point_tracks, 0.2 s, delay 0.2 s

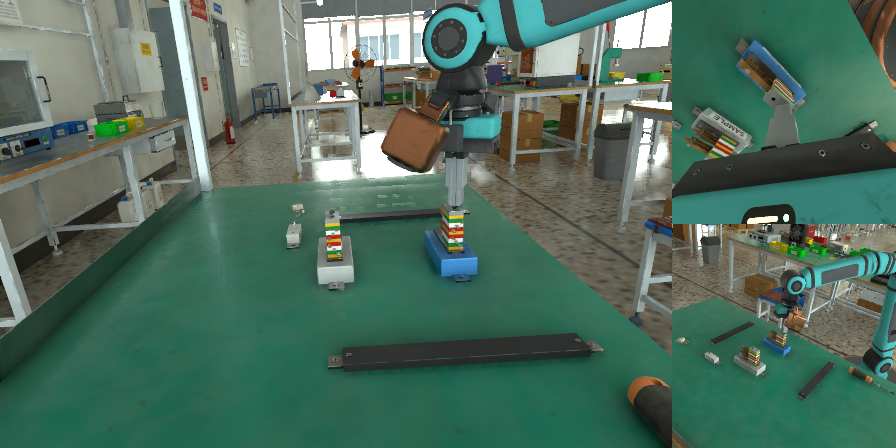R 183 -42 675, 6 94 34, 85 13 -51, 0. Base. Camera 314, -6 -94 -33
0: (457.0, 115.6, 0.634)
1: (448.0, 195.1, 0.680)
2: (460.9, 196.3, 0.669)
base: (0.000, 0.000, 0.000)

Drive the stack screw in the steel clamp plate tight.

0: (456.3, 115.8, 0.636)
1: (448.9, 197.1, 0.671)
2: (459.0, 194.7, 0.679)
